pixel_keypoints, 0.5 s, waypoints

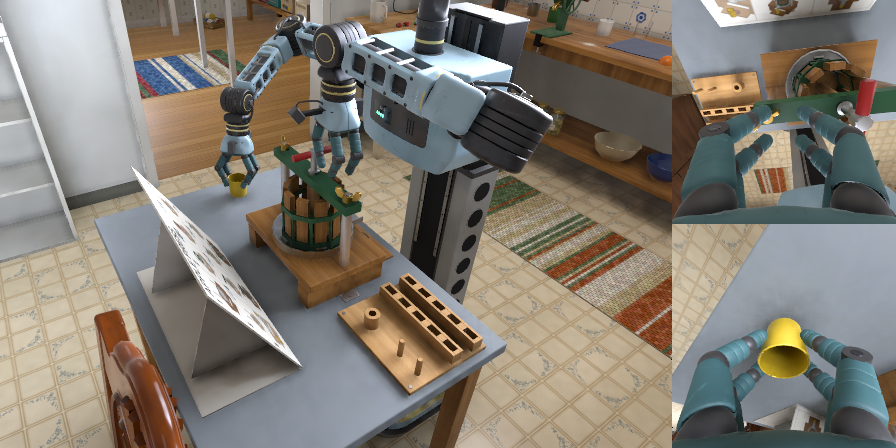R -275 -120 1334, -8 91 41, 98 15 -13, 32, tips 19 -24 131, 19 24 131, -19 24 130, -19 -24 131. L -1 -112 902, -3 81 59, -45 -54 71, 26, tips 19 21 131, 19 -21 131, -19 -21 131, -19 21 131. Base. Camera 734, 4 -81 -59

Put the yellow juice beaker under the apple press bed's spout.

R400361489395424490407426491t500506498i500492498m500492498r500508498 L501320500492401502505419497t500499499i500499500m500500500r500500500 B500500500
